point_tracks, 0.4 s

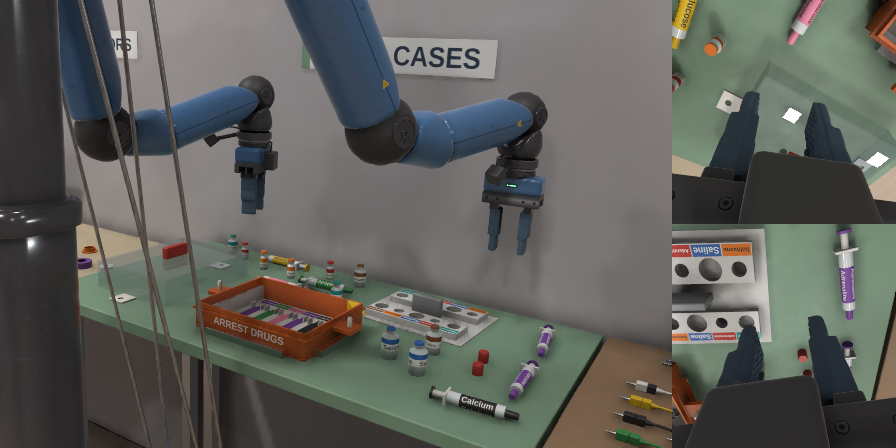R 297 36 1135, -5 97 23, 90 15 -42, 38. L -170 -38 1340, -5 97 24, -20 22 -95, 38. Base. Camera 449, 5 -97 -23
0: (514.5, 175.4, 1.107)
1: (489.8, 241.1, 1.147)
2: (523.4, 246.5, 1.123)
10: (253.2, 146.2, 1.311)
11: (247.1, 207.5, 1.312)
12: (256.2, 201.9, 1.368)
base: (0.000, 0.000, 0.000)

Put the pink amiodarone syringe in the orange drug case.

0: (558.6, 197.1, 1.069)
1: (531.8, 264.6, 1.108)
2: (567.7, 270.1, 1.086)
10: (279.7, 162.9, 1.283)
11: (270.0, 225.1, 1.287)
12: (286.3, 219.8, 1.336)
